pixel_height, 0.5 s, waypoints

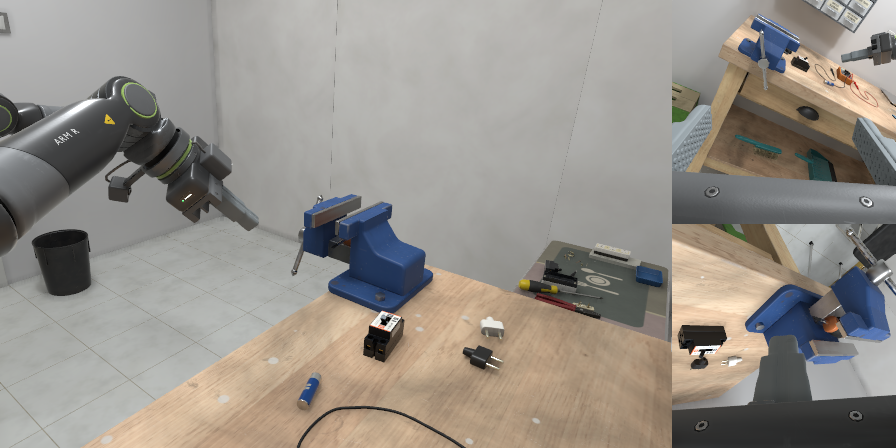R -115 223 586, 60 71 36, -21 -29 93, 0. L -389 214 1043, 77 12 -63, -54 -40 -74, 110. Camera 377, 2 36 93, 100 -4 0

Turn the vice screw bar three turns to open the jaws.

R265234105534557491500 L166143162500500500500
